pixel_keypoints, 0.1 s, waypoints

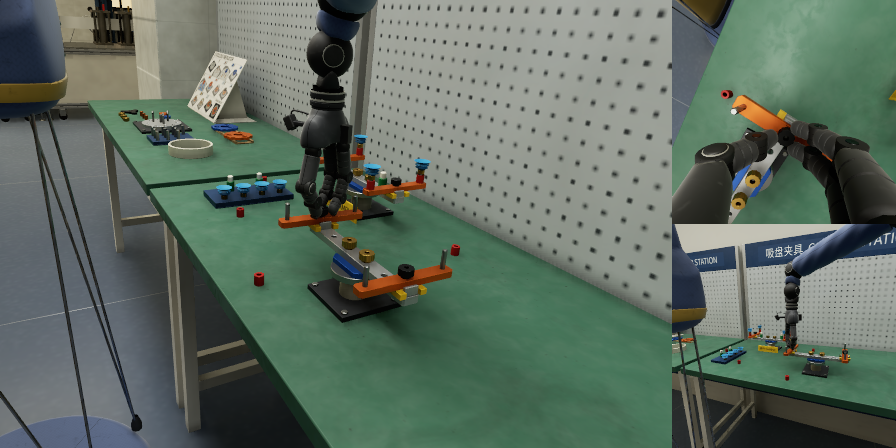R -26 -37 921, -6 92 38, 53 -29 79, 14, tips 0 -19 177, 15 18 179, -15 16 179. Base. Camera 446, 6 -92 -38

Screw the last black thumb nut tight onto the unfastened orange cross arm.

R488373501482471507487467495t500507496i500494497m500495497 B500500500
